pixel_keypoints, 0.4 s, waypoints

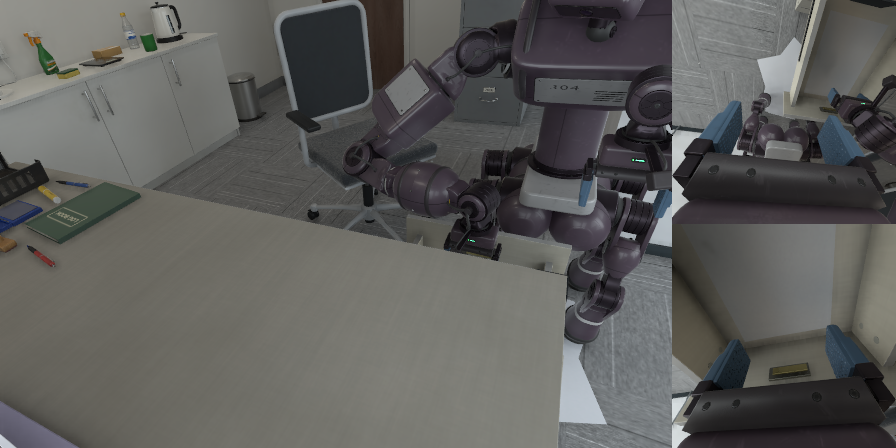R 323 91 960, 9 80 59, -87 -22 44, 94. L 470 -39 658, 11 81 58, -88 -19 44, 94. Camera 1225, -11 -81 -58

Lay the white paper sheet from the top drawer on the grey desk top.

R628540462649609463600589466 L805361500
